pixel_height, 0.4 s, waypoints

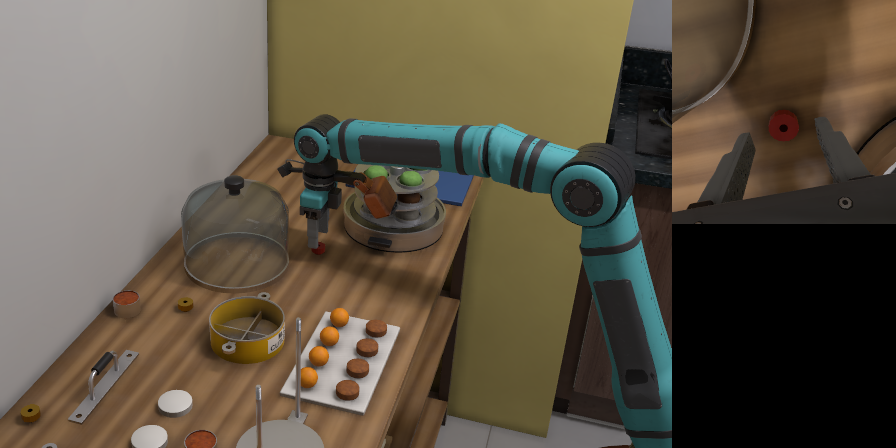R -10 974 1622, 0 100 0, 31 0 95, 57. Camera 1019, 1 50 86, 100 -3 0

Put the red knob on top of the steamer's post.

R317244019500500500500
